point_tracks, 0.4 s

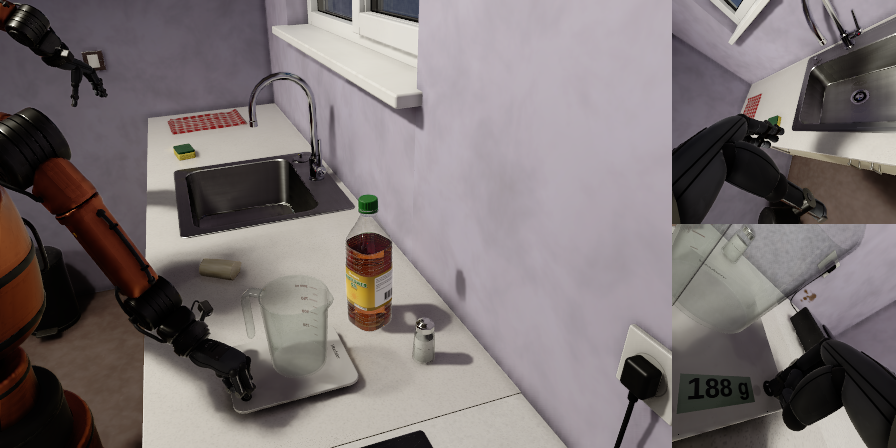R -151 285 880, 29 90 33, 85 -8 -53, 0, tips 18 37 67, 15 39 104, 5 37 63, -8 33 56. L -632 -322 1348, 4 89 46, -37 44 -82, 81, tips 13 10 103, 18 -89 104, 3 -89 105, -11 -90 102. Camera 681, -4 -89 -46
0: (219.2, 333.7, 0.841)
1: (240.4, 392.7, 0.886)
2: (249.4, 393.8, 0.875)
3: (0.018, 0.037, 0.067)
4: (0.015, 0.039, 0.104)
5: (0.005, 0.037, 0.063)
6: (-0.008, 0.033, 0.056)
10: (75.6, 48.4, 1.292)
11: (73.1, 102.1, 1.306)
12: (102.6, 92.4, 1.389)
13: (0.013, 0.010, 0.103)
14: (0.018, -0.089, 0.104)
15: (0.003, -0.089, 0.105)
16: (-0.011, -0.090, 0.102)

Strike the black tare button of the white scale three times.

0: (218.8, 326.6, 0.834)
1: (239.3, 386.3, 0.879)
2: (248.4, 387.5, 0.869)
4: (0.014, 0.040, 0.105)
10: (76.7, 48.5, 1.291)
11: (74.0, 102.3, 1.305)
12: (103.5, 92.5, 1.388)
